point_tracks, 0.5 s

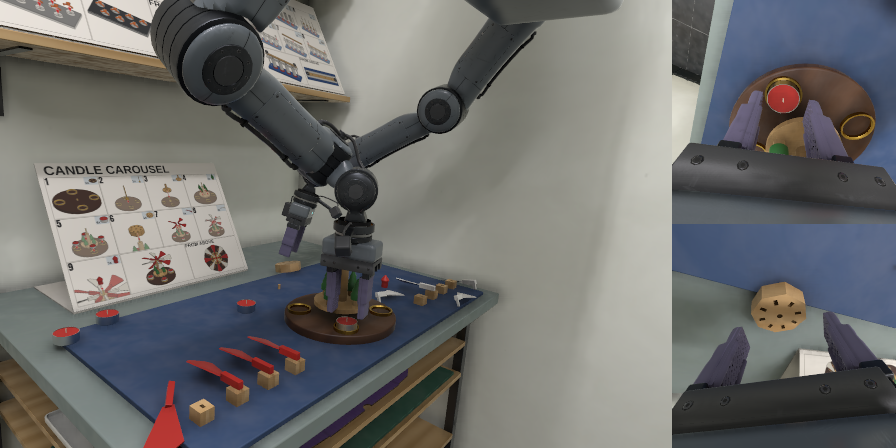R -121 65 1133, -33 94 10, -11 7 -99, 82. L 21 145 765, -7 98 20, -92 -14 38, 46. Base. Camera 1203, 7 -98 -19
0: (303.1, 204.3, 1.121)
1: (292.5, 245.6, 1.183)
2: (284.0, 250.5, 1.083)
10: (352.0, 239.5, 0.740)
11: (329.6, 301.9, 0.777)
12: (364.4, 310.0, 0.752)
base: (0.000, 0.000, 0.000)

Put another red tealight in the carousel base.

0: (303.0, 204.2, 1.121)
1: (292.4, 245.5, 1.183)
2: (283.8, 250.3, 1.083)
10: (295.2, 215.4, 0.781)
11: (274.7, 275.0, 0.821)
12: (309.0, 283.6, 0.788)
